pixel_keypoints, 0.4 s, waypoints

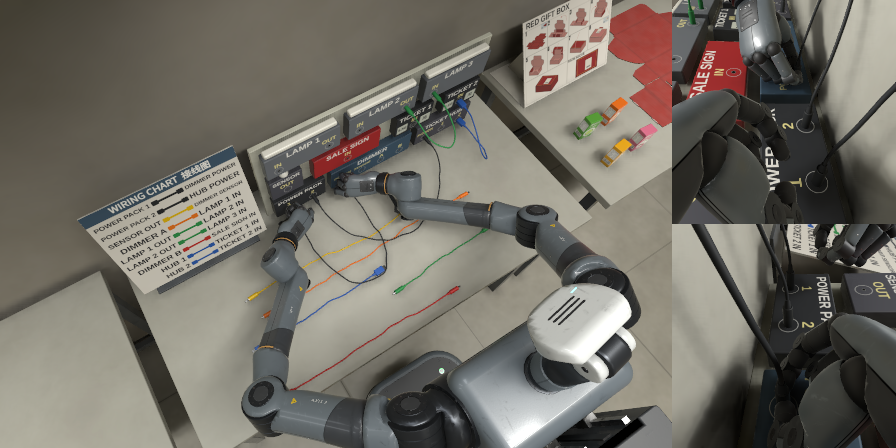R 22 -129 1430, -46 -33 82, -88 26 -39, 0, tips 17 33 107, 25 55 109, 6 45 64, -14 42 57. L -126 -25 1335, -38 -34 86, -76 64 -8, 9, tips 17 -29 108, 26 -64 109, 6 -44 74, -13 -40 67. Base. Camera 1279, 0 -43 -90

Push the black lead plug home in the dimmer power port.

R527452500510434500504437500t506523487i498478482m500500500r500499500 L468507502450491502460479502t500500500i500500500m500500500r500500500 B500500500
